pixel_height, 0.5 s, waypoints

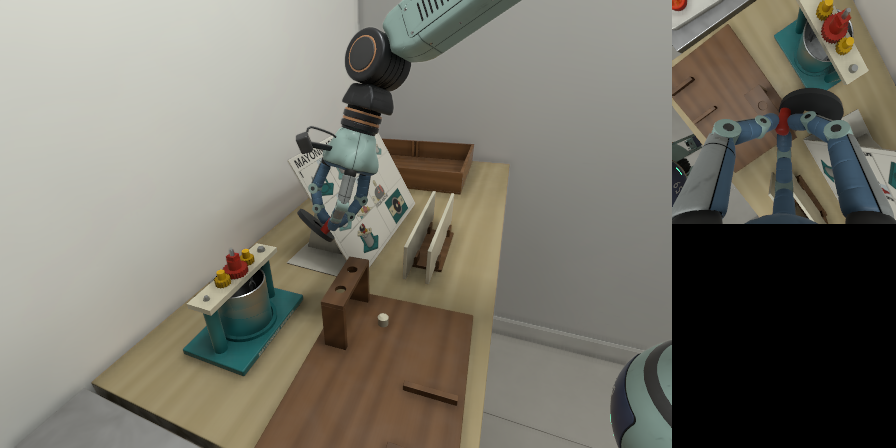R -21 283 535, -32 93 -18, -8 16 98, 11, tips 0 -15 145, 11 7 144, -11 6 144. Base. Camera 498, -3 48 88, 100 6 0

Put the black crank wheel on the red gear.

R307211230540420507489t500513494i486489490m512490492
